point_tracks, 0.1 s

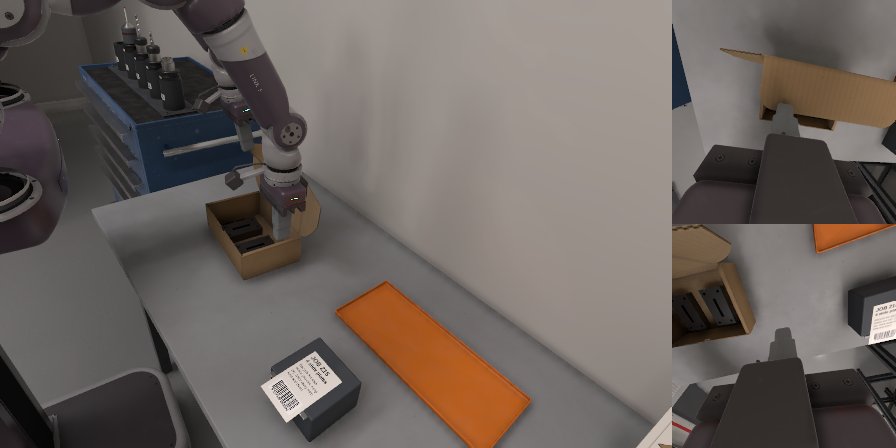R -109 16 781, -10 80 59, 55 54 -64, 0. L -218 -195 960, 5 75 66, 56 53 -64, 0. Base. Camera 683, 9 -80 -59
0: (281.4, 178.8, 0.710)
1: (278.1, 228.2, 0.787)
2: (282.7, 233.7, 0.774)
10: (235.3, 96.8, 0.880)
11: (247.9, 145.3, 0.953)
12: (244.5, 142.0, 0.966)
base: (0.000, 0.000, 0.000)

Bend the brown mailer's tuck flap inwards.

0: (280.5, 178.4, 0.709)
1: (277.4, 228.0, 0.786)
2: (282.0, 233.4, 0.773)
10: (233.2, 107.1, 0.891)
11: (245.7, 154.2, 0.964)
12: (242.4, 150.9, 0.977)
